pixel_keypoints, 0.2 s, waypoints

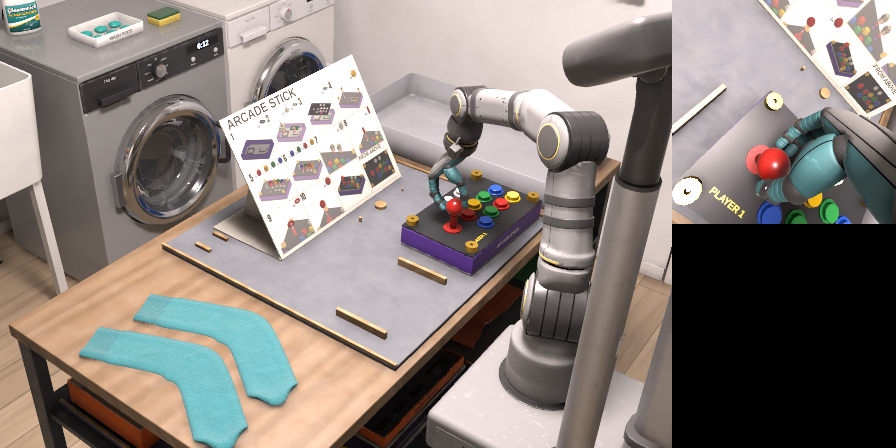R 232 -40 1697, 34 91 25, -68 5 73, 40, tips 13 13 105, 18 65 106, 3 65 105. Base. Camera 1023, 1 -83 -55

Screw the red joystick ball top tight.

R592395486631462505600476494t500500500i500500500m500500500 B500500500
